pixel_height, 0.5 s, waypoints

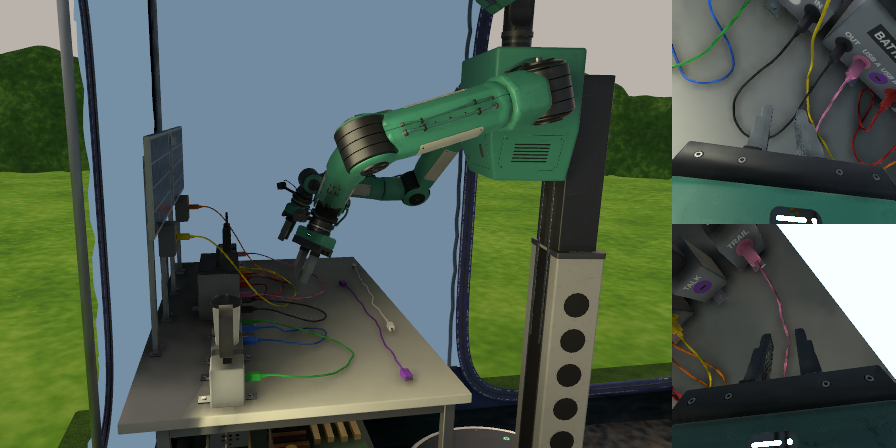R -167 403 1764, -42 90 6, 29 7 95, 27. L -85 405 1320, -36 91 -20, -63 -9 77, 27. Base. Camera 509, 0 20 98, 100 -2 0

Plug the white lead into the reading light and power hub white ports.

R318239097491564506500 L349284096506434509500 B500500500
